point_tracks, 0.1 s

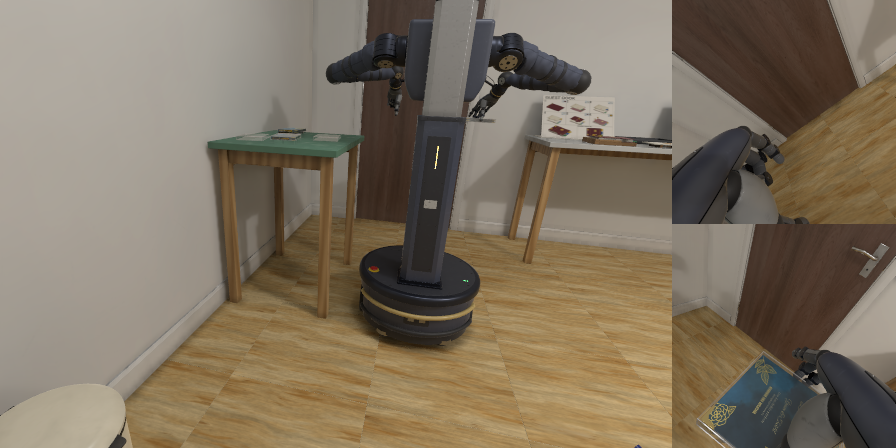R 724 -542 1758, -29 89 35, -1 -37 93, 96, tips 18 -19 120, 24 129 111, 4 108 125, -12 104 123, -37 121 88. L 327 -600 1845, -4 94 34, -20 32 -92, 44, tips 15 -6 125, 15 -87 125, 6 -44 74, -10 -40 66, -21 -39 60. Base. Camera 956, 4 -94 -34
0: (485.8, 93.9, 1.717)
1: (480.2, 118.7, 1.704)
2: (471.2, 116.9, 1.812)
3: (0.018, -0.019, 0.120)
4: (0.024, 0.129, 0.111)
5: (0.004, 0.108, 0.125)
6: (-0.012, 0.104, 0.123)
7: (-0.037, 0.121, 0.088)
10: (397.6, 88.1, 1.805)
11: (395.2, 112.1, 1.815)
12: (395.7, 111.8, 1.875)
13: (0.015, -0.006, 0.125)
14: (0.015, -0.087, 0.125)
15: (0.006, -0.044, 0.074)
16: (-0.010, -0.040, 0.066)
17: (-0.021, -0.039, 0.060)
base: (0.000, 0.000, 0.000)

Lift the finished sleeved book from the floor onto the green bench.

0: (485.8, 93.7, 1.715)
1: (480.2, 118.5, 1.703)
2: (471.2, 116.7, 1.811)
3: (0.015, -0.005, 0.125)
4: (0.024, 0.128, 0.112)
5: (0.004, 0.103, 0.126)
6: (-0.011, 0.089, 0.125)
7: (-0.037, 0.122, 0.087)
10: (397.5, 88.0, 1.803)
11: (395.1, 112.0, 1.814)
12: (395.6, 111.7, 1.873)
13: (0.016, -0.007, 0.124)
base: (0.036, 0.000, 0.018)
